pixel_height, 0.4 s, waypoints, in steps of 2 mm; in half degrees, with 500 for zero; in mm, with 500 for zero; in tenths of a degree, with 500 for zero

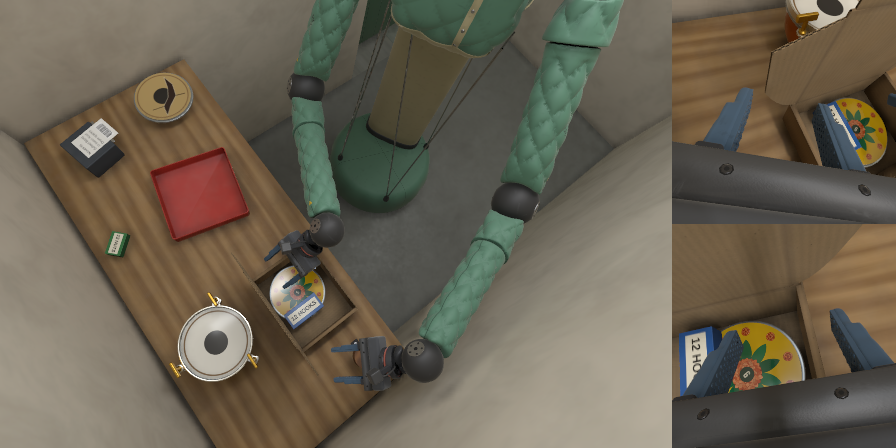R -64 1078 169, -61 69 -39, -59 -5 81, 81. L 93 973 -69, -81 59 -7, -9 0 100, 56. Base. Camera 2002, 9 96 27, 100 -9 0

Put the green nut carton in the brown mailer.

R236238458505515504509 L337363515 B500500500
